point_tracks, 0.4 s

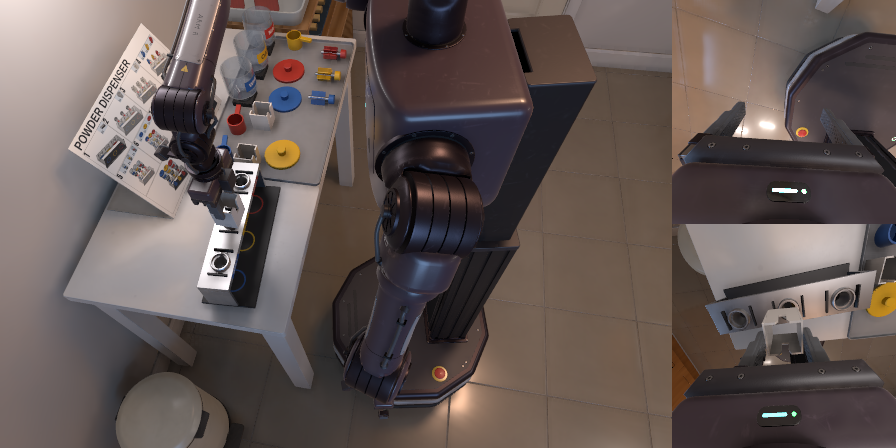R -238 -45 1018, 6 49 87, 21 -86 47, 51. L 121 448 1277, 6 50 87, -2 -87 50, 110. Base. Camera 1807, -6 -50 -87
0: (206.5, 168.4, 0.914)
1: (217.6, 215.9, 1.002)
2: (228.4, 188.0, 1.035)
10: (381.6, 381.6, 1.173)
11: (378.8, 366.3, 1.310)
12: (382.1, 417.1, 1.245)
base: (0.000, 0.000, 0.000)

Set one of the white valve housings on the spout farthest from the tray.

0: (192.2, 205.4, 0.883)
1: (206.2, 249.3, 0.972)
2: (214.1, 223.2, 1.002)
10: (381.7, 381.7, 1.173)
11: (378.8, 366.3, 1.310)
12: (382.2, 417.1, 1.245)
